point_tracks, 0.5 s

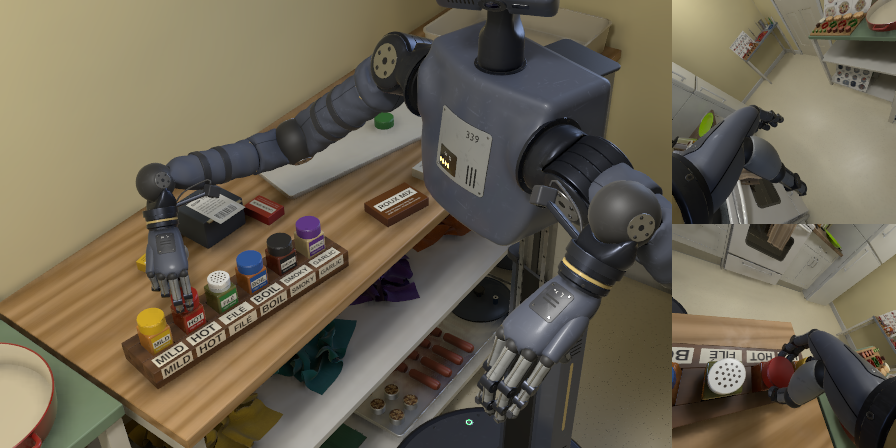R -290 136 1695, 6 79 61, 19 59 -79, 47, tips 15 14 125, 23 77 126, 6 76 126, -10 40 66, -22 39 59. L 218 175 1021, 6 79 61, 85 -36 38, 96, tips 15 12 123, 21 -106 124, 4 -106 125, -13 -107 122, -28 -104 102. Base. Camera 1238, -6 -79 -61
0: (172.1, 245.2, 1.622)
1: (182.0, 282.9, 1.721)
2: (183.9, 305.8, 1.668)
3: (0.015, 0.014, 0.125)
4: (0.023, 0.077, 0.126)
5: (0.006, 0.076, 0.126)
6: (-0.010, 0.040, 0.066)
7: (-0.022, 0.039, 0.059)
10: (532.2, 298.1, 0.948)
11: (562.7, 354.1, 1.043)
12: (484.9, 397.2, 0.999)
13: (0.015, 0.012, 0.123)
14: (0.021, -0.106, 0.124)
15: (0.004, -0.106, 0.125)
16: (-0.013, -0.107, 0.122)
17: (-0.028, -0.104, 0.102)
base: (0.000, 0.000, 0.000)

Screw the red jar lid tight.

0: (171.8, 246.4, 1.623)
1: (185.2, 286.5, 1.715)
2: (181.1, 303.9, 1.677)
3: (0.017, 0.045, 0.117)
4: (0.023, 0.063, 0.122)
5: (0.006, 0.063, 0.121)
6: (-0.010, 0.040, 0.062)
7: (-0.020, 0.039, 0.056)
10: (532.0, 298.0, 0.948)
11: (562.5, 354.1, 1.043)
12: (484.8, 397.2, 0.999)
